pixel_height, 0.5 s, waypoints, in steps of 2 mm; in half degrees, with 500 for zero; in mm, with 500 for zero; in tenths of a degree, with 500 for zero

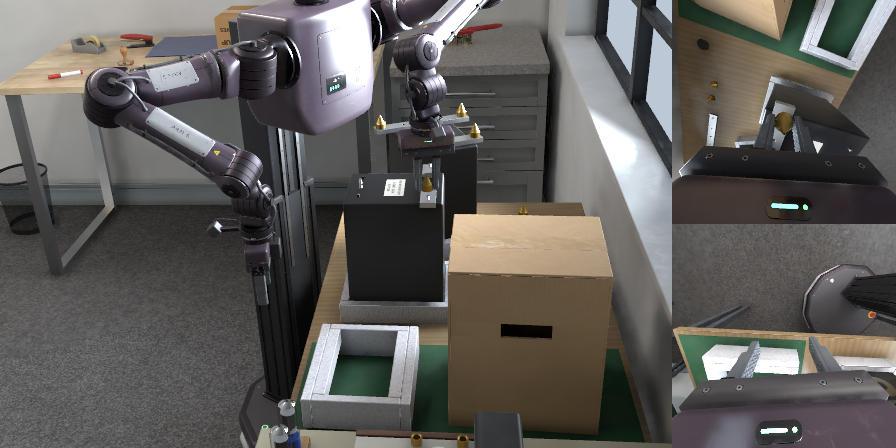R -211 900 1495, 1 100 0, -1 0 100, 70. L 146 740 1626, 0 100 1, -100 0 -9, 25. Base. Camera 1790, -3 45 89, 100 7 0

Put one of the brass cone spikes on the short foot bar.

R263288445 L427182525500500500475 B500500500
